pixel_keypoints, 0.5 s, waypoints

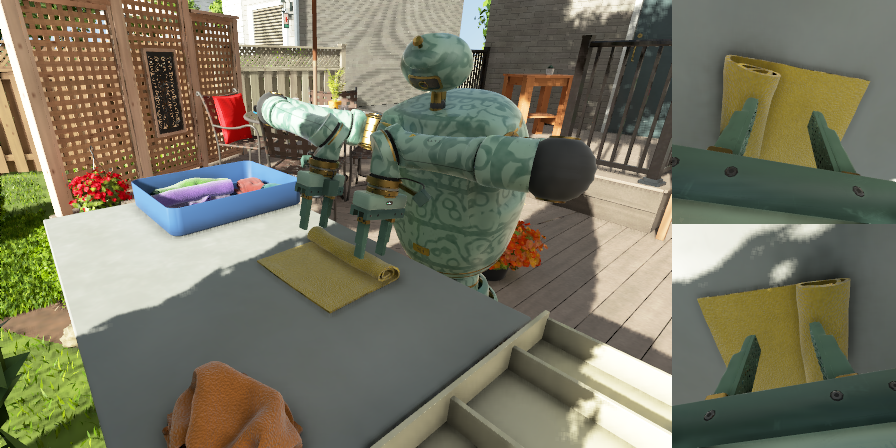R -52 -2 919, -17 95 26, 70 -7 71, 52. L 70 54 791, -16 95 26, -74 6 -67, 52. Base. Camera 1232, 1 -92 -39

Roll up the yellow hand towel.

R502435550480506540502506544 L560466558534547545557545549 B500500500
